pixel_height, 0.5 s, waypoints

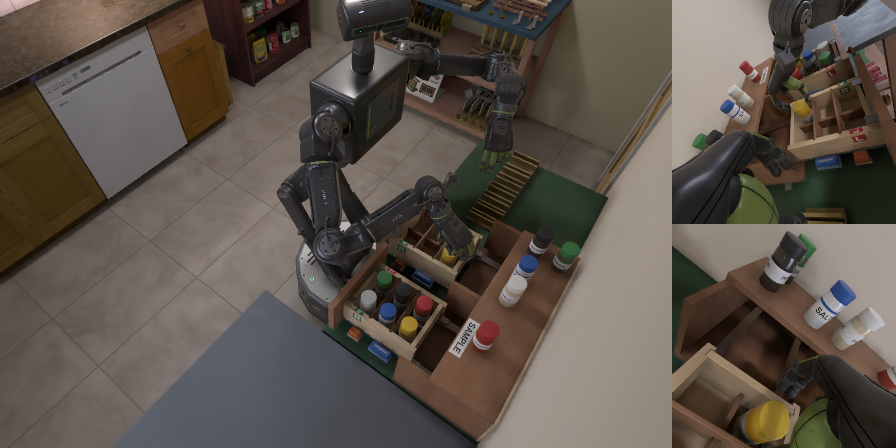R 329 1061 721, -1 100 0, 79 1 -62, 57, tips 15 9 124, 24 81 125, 7 82 125, -10 41 58, -22 41 52. L 442 949 963, -1 100 -1, 22 1 98, 49, tips 15 -15 124, 24 -79 125, 6 -79 125, -10 -40 66, -22 -39 59. Base. Camera 1213, 0 79 61, 100 1 0

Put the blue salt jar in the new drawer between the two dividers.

R471237239500482500515t500493500i500510499m500509500r500499506l501498506 L484160264499500500501t500500500i500499500m500499500r500500500l500500500 B500500500
